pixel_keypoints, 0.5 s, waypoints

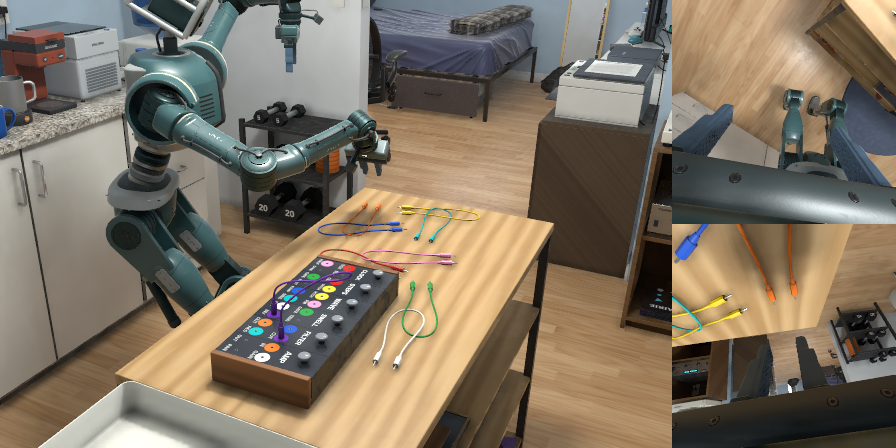R 100 -149 2032, 18 48 86, -95 -14 28, 28. L -136 -488 2246, -1 91 41, -4 41 -91, 110. Base. Camera 1621, 1 -91 -41

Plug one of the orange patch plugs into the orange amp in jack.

R530423518544459517528455517
